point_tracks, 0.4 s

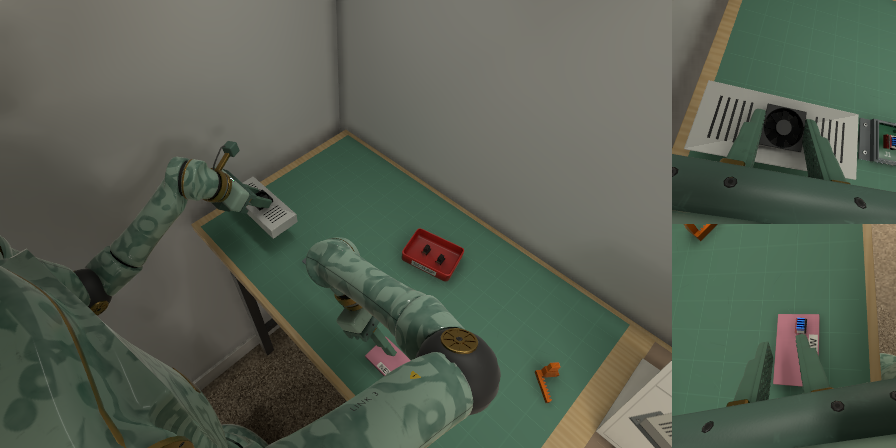R 107 219 789, 54 75 39, -56 66 -51, 26. L -178 -62 990, 51 12 85, 68 55 -49, 39. Base. Camera 832, -3 -63 -78
0: (359.5, 296.8, 0.742)
1: (398.5, 331.1, 0.800)
2: (386.6, 350.7, 0.777)
10: (220.5, 186.7, 0.888)
11: (266.2, 203.3, 0.976)
12: (251.3, 190.1, 1.005)
base: (0.000, 0.000, 0.000)

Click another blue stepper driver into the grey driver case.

0: (379.2, 311.6, 0.736)
1: (413.4, 356.0, 0.781)
2: (395.8, 372.0, 0.763)
10: (220.4, 186.7, 0.888)
11: (264.9, 202.1, 0.978)
12: (252.5, 191.2, 1.002)
